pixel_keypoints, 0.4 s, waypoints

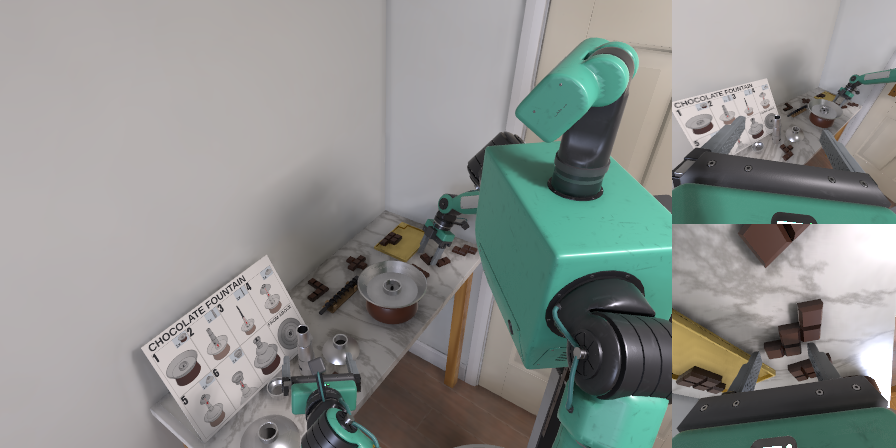R 326 113 1750, -32 86 40, 44 51 -74, 67. L -35 267 952, -13 -31 94, 99 -2 13, 110. Base. Camera 1163, -5 -81 -59

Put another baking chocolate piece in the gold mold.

R602503501584539496595553505 L488764500514701500448706500 B500500501
